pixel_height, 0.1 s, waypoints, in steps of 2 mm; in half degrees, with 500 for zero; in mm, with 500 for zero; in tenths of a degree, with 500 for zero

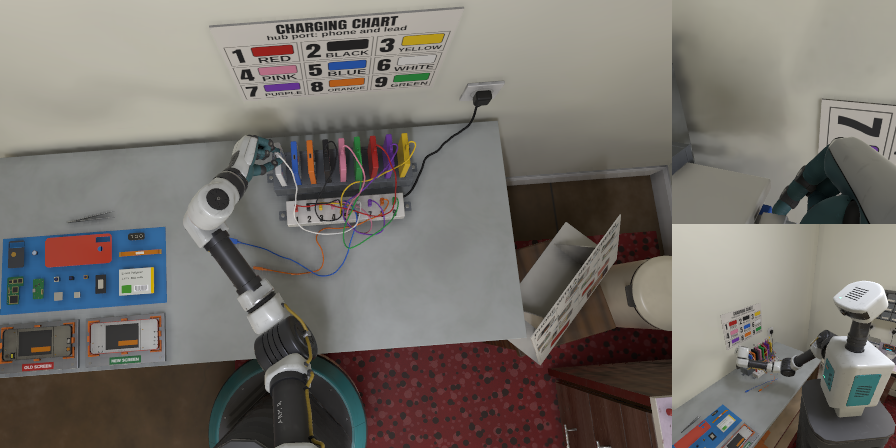R -142 1085 337, 73 64 23, -29 -1 96, 1, tips 15 35 125, 16 58 125, 7 45 63, -10 43 55, -22 42 50. Base. Camera 2091, -1 99 17, 100 1 0

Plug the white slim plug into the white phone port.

R273155503499502501499t501517494i503483493m500500500r500500500l500500500 B500500500
